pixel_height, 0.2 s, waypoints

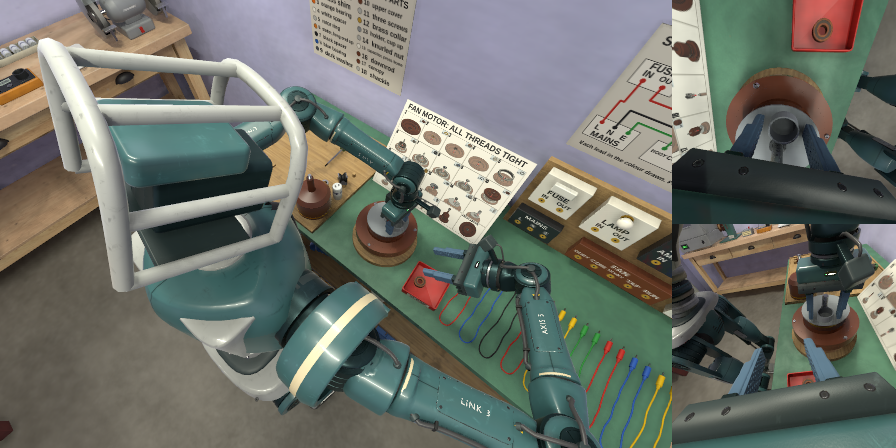R 216 716 322, -74 50 44, 52 0 86, 55. L 153 796 480, 0 100 0, -74 0 -68, 54. Base. Camera 928, -3 85 52, 100 3 0

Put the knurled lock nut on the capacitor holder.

R433261211 L396221140500500500500
